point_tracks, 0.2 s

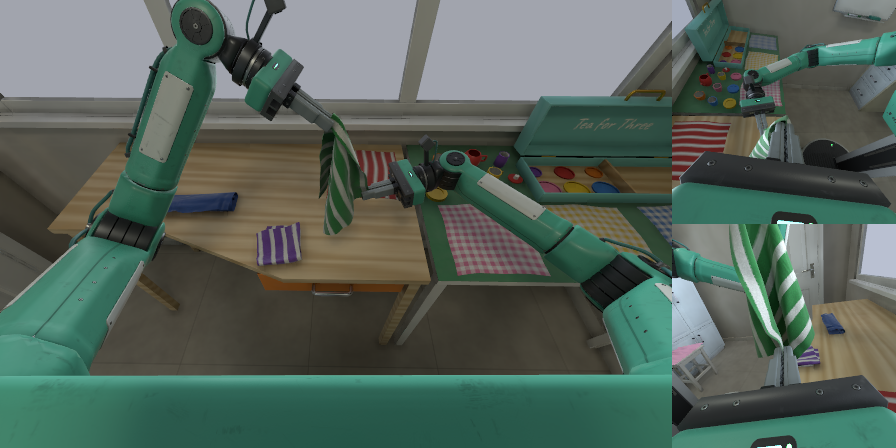R 71 -72 629, -97 26 -2, -22 -77 60, 2. L -17 -174 455, 81 48 35, -20 77 -60, 2. Base. Head 0 52. Camera 1395, 0 -61 -79
0: (414.3, 179.3, 0.631)
1: (366.5, 195.7, 0.622)
2: (363.8, 189.1, 0.636)
10: (260.9, 72.6, 0.413)
11: (323.6, 123.6, 0.448)
12: (326.4, 116.6, 0.461)
base: (0.000, 0.000, 0.000)
head: (-0.002, 0.907)

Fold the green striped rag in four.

0: (418.3, 175.3, 0.625)
1: (370.2, 193.8, 0.621)
2: (367.2, 186.4, 0.636)
10: (260.6, 75.5, 0.420)
11: (322.8, 124.9, 0.455)
12: (325.5, 117.9, 0.468)
